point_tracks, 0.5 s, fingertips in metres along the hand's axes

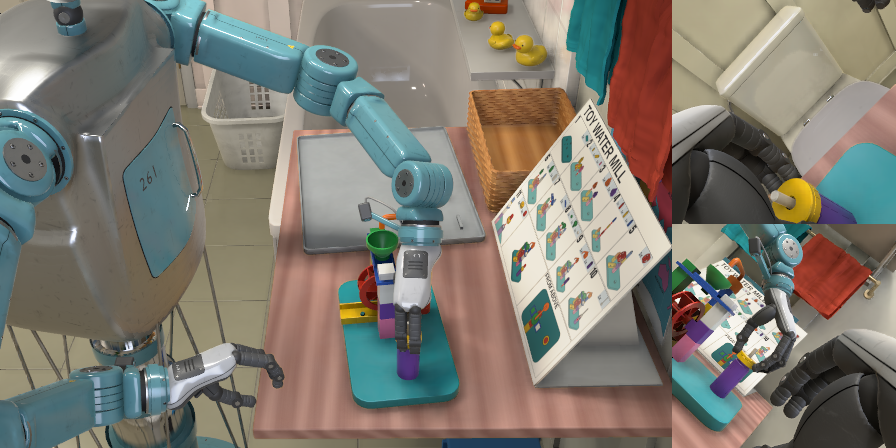R -106 229 1103, 67 47 58, 69 -69 -24, 36, tips 15 21 125, 21 72 125, 5 73 126. L 107 162 1172, 4 81 59, 10 -59 80, 35, tips 16 -21 124, 21 -71 125, 4 -71 125. Base. Camera 930, -4 -81 -59
0: (192.7, 355.1, 1.034)
1: (245.7, 399.7, 1.110)
2: (272.4, 374.0, 1.097)
3 thumb: (0.015, 0.021, 0.125)
4 index: (0.021, 0.072, 0.125)
5 middle: (0.005, 0.073, 0.126)
10: (408.0, 269.2, 1.102)
11: (407.3, 319.0, 1.195)
12: (406.2, 344.9, 1.150)
13 thumb: (0.016, -0.021, 0.124)
14 index: (0.021, -0.071, 0.125)
15 middle: (0.004, -0.071, 0.125)
base: (0.000, 0.000, 0.000)

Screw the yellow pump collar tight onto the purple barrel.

0: (192.8, 354.8, 1.034)
1: (245.9, 399.4, 1.110)
2: (272.5, 373.8, 1.097)
4 index: (0.021, 0.073, 0.125)
5 middle: (0.004, 0.072, 0.125)
10: (408.5, 270.0, 1.101)
11: (395.6, 318.7, 1.196)
12: (418.2, 345.7, 1.149)
13 thumb: (0.015, -0.016, 0.124)
14 index: (0.021, -0.077, 0.125)
15 middle: (0.004, -0.076, 0.125)
